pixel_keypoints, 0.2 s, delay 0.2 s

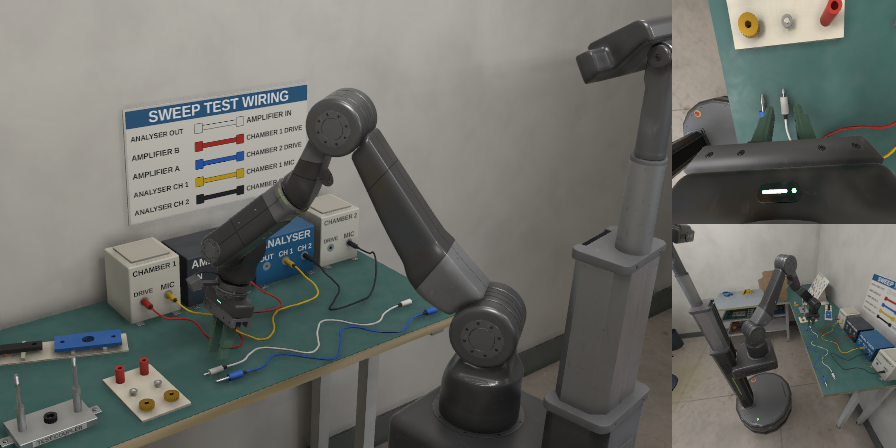R -237 254 1798, -24 94 23, -61 -33 72, 28. Base. Camera 989, 4 -92 -39

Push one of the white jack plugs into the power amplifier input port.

R395624507388713507376698507 B500500500
